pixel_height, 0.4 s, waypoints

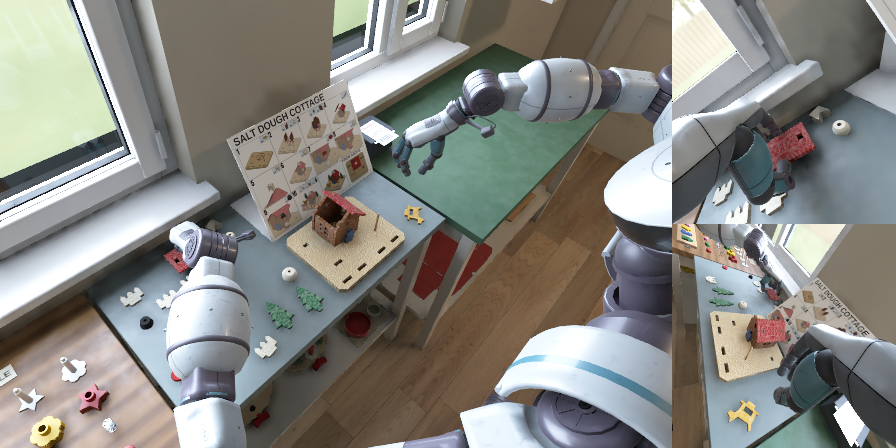R 258 753 864, -2 100 0, -100 -2 -2, 21, tips 21 37 153, 30 78 155, 6 79 154. L -303 901 651, -13 98 14, 71 19 -68, 32, tips 24 -37 134, 23 -121 154, 9 -56 78. Base. Camera 926, 5 75 66, 100 -6 0

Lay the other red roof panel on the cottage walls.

R414167173500500500499t500500500i500499499m500500500 L222231111522545500485t499496497i500516502m500500500 B500500500
